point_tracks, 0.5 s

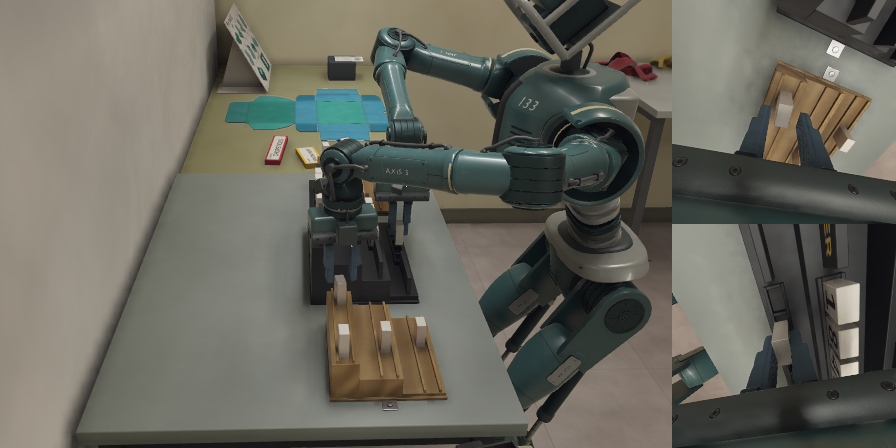R 133 9 1509, -2 89 45, -100 0 -5, 15. L 9 85 1234, -2 89 45, 98 -7 18, 30. Base. Camera 758, 2 -89 -45
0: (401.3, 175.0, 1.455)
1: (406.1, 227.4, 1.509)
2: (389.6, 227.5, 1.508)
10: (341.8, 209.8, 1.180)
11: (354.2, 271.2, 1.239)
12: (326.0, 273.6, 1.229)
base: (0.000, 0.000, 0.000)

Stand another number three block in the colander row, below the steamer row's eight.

0: (400.4, 187.7, 1.468)
1: (401.8, 239.3, 1.522)
2: (392.4, 239.4, 1.521)
10: (341.2, 221.7, 1.190)
11: (353.4, 282.0, 1.249)
12: (325.5, 284.4, 1.240)
